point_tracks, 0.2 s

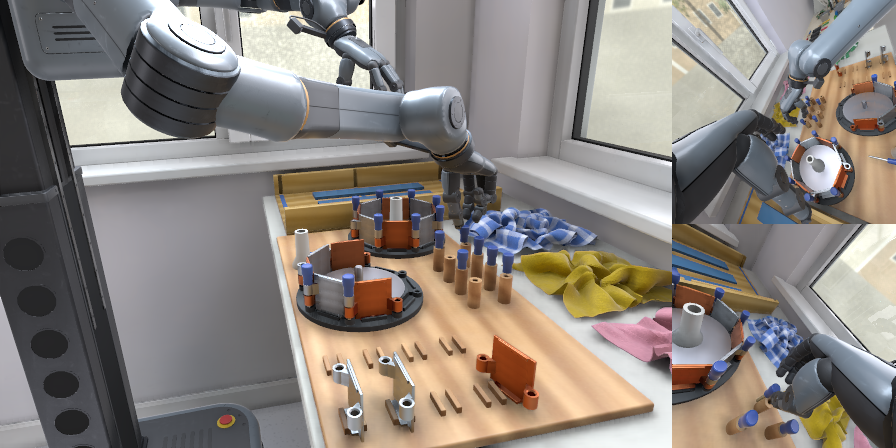R 221 -14 799, 11 92 38, 71 -34 61, 21, tips 16 28 124, 25 66 125, 6 65 125, -13 40 66. L 55 -225 899, 5 94 33, -80 -16 57, 96, tips 17 13 122, 29 -106 123, 6 -107 125, -18 -107 121. Base. Camera 368, -4 -94 -34
0: (463.6, 146.3, 0.754)
1: (457.3, 218.9, 0.787)
2: (470.4, 211.0, 0.812)
3: (0.016, 0.028, 0.124)
4: (0.025, 0.066, 0.125)
5: (0.006, 0.065, 0.125)
6: (-0.013, 0.040, 0.066)
10: (361.4, 39.9, 0.859)
11: (339.0, 106.0, 0.933)
12: (389.4, 107.1, 0.866)
13: (0.017, 0.013, 0.122)
14: (0.029, -0.106, 0.123)
15: (0.006, -0.107, 0.125)
16: (-0.018, -0.107, 0.121)
base: (0.000, 0.000, 0.000)

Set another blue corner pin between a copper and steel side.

0: (463.1, 156.2, 0.759)
1: (456.9, 227.9, 0.792)
2: (470.0, 219.7, 0.817)
3: (0.016, 0.027, 0.124)
